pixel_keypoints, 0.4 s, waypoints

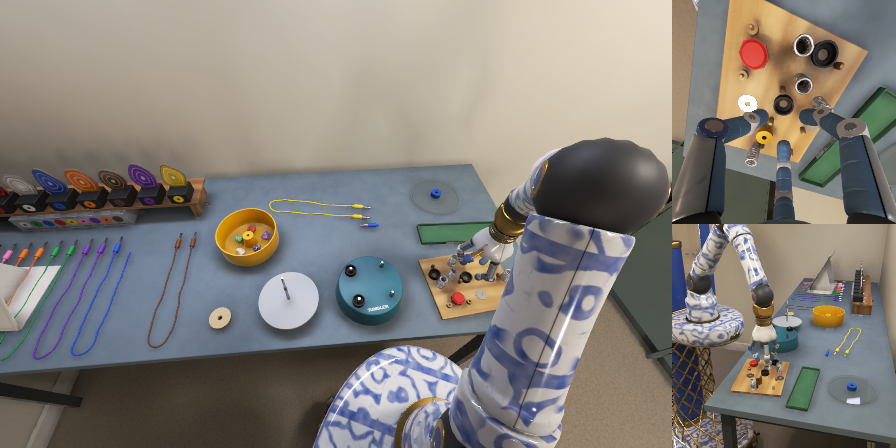R 379 114 768, -1 61 79, -1 -79 61, 41, tips 0 -29 147, 25 14 146, -25 14 146. Base. Head 19 52. Camera 753, 0 -61 -79

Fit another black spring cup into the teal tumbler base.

R647542555632588552628563544t500500500i501500500m500500500 B500500500
